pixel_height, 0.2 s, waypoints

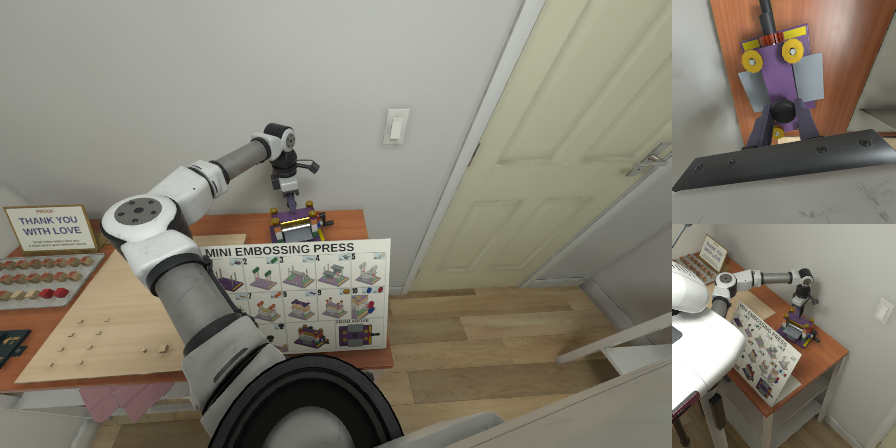R -146 493 567, 0 100 -1, 30 -1 -95, 30. Base. Head -15 46. Camera 653, 0 72 69, 100 0 0

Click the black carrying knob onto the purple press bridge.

R291204155501501500488 B500500500 E501500
